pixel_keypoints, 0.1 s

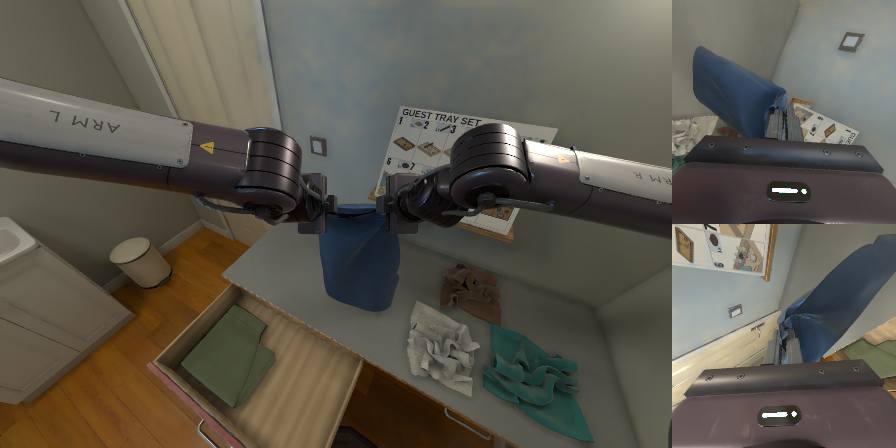R 109 -40 525, -17 -2 98, 0 100 2, 6. L -28 -39 524, 17 -2 99, 0 -100 -2, 4. Base. Head 0 43. Camera 1645, 0 -73 -69

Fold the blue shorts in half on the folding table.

R570468495545463496545484497 L472469497486464497486484498 B500500500
